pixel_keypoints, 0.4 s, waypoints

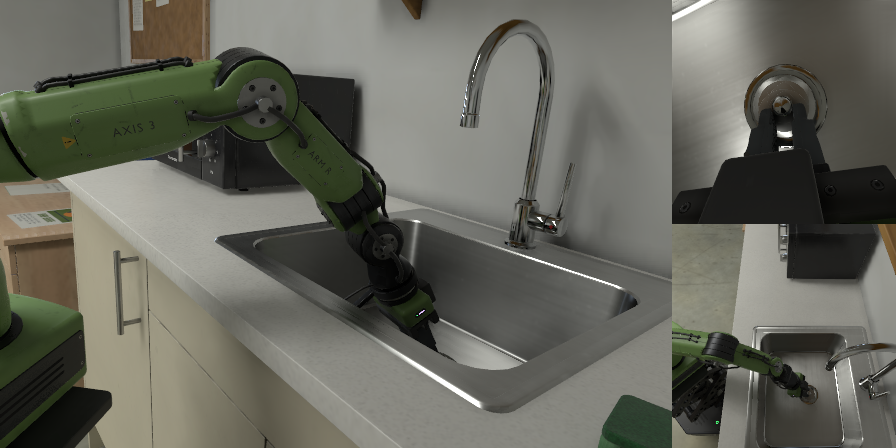R 138 198 791, 39 81 45, 44 26 -86, 19. Camera 419, 7 -96 -26

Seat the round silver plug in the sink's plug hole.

R561601500576673510597700489
